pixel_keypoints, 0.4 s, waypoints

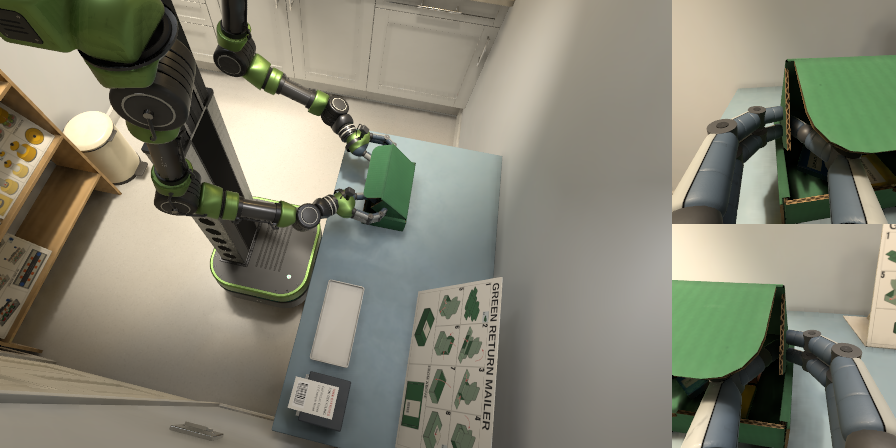R 138 -43 1228, 98 16 10, -9 86 -51, 0, tips 0 -7 142, 12 8 142, -12 7 144. L 180 -218 1308, 93 36 1, -34 90 -29, 0, tips 0 8 142, 12 -7 142, -12 -6 144. Base. Camera 2105, 1 -41 -91

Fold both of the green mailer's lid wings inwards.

R505467502544474502544482502t500498500i500502500m500502500 L520376501554401501556393501t500485493i500519491m500507498 B500500500
